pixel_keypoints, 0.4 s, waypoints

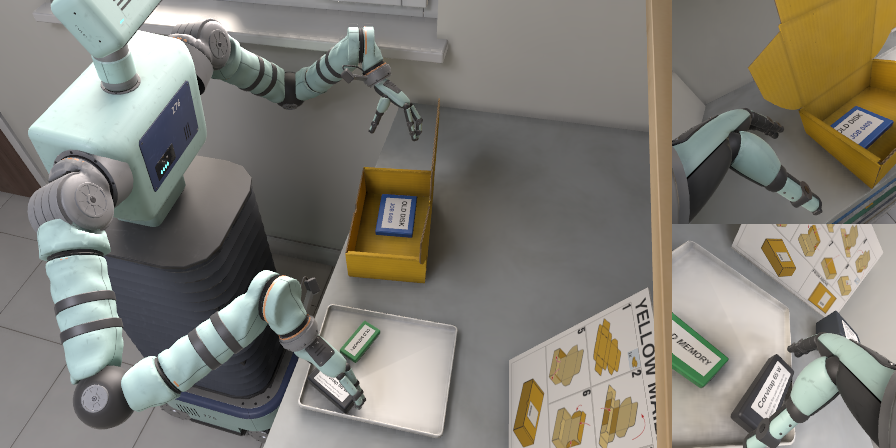R -1 268 975, 9 65 76, 73 47 -49, 81, tips 11 -21 98, 17 97 101, 3 100 100. L 128 -204 1265, -6 90 44, -93 -21 29, 81, tips 13 10 103, 18 -89 104, 4 -90 105. Base. Camera 952, -9 -65 -76

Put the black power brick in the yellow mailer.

R492687514479710512521763513t501499499i500503497m500500500 L562282500t499500500i500500500m500500500 B500500500
